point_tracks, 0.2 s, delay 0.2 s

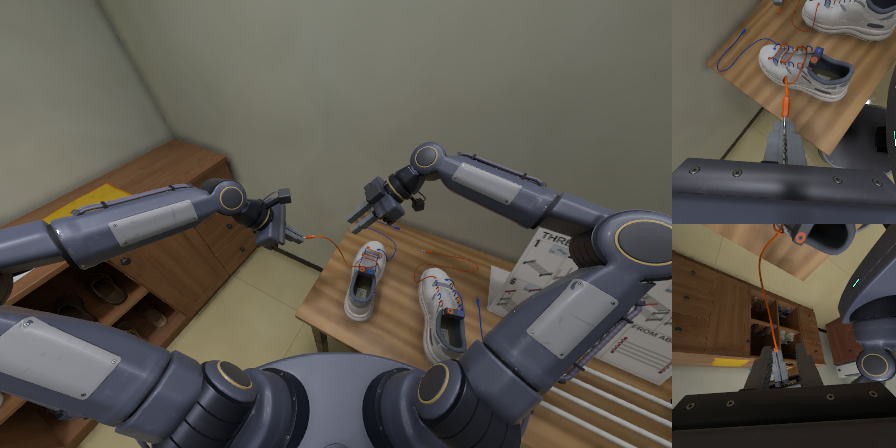R 46 0 571, -69 59 42, 22 72 -66, 28. L -101 37 600, 53 40 74, 10 84 -53, 2. Base. Head 0 49. Camera 1538, 0 -66 -75
0: (390.5, 192.6, 0.521)
1: (350.6, 216.4, 0.586)
2: (355.6, 229.9, 0.555)
10: (262.8, 218.1, 0.510)
11: (297.4, 240.6, 0.594)
12: (297.3, 233.4, 0.605)
base: (0.000, 0.000, 0.000)
head: (-0.001, 0.849)

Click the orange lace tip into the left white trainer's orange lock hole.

0: (375.7, 202.1, 0.534)
1: (337.5, 223.8, 0.598)
2: (341.8, 237.5, 0.567)
10: (268.6, 231.1, 0.533)
11: (309.6, 246.5, 0.600)
12: (308.7, 240.4, 0.612)
head: (0.001, 0.849)
